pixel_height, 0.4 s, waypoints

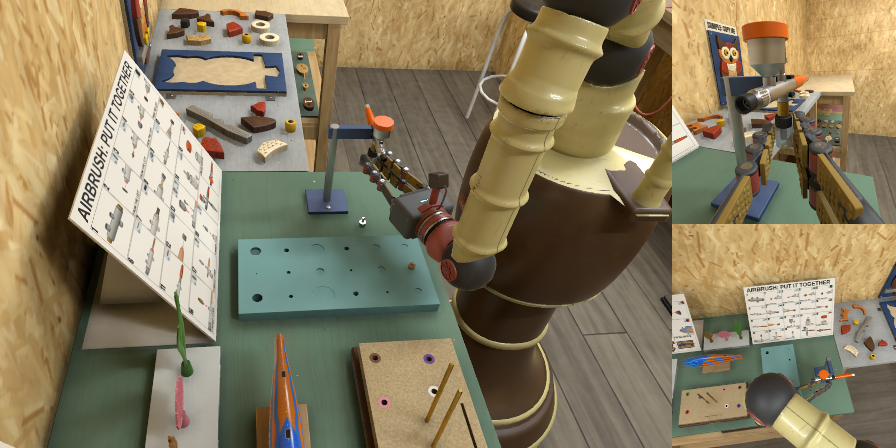R 130 592 806, -47 1 88, 88 1 47, 20. Base. Camera 713, 7 68 73, 100 -10 0

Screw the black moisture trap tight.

R376159122500443500496 B500500500
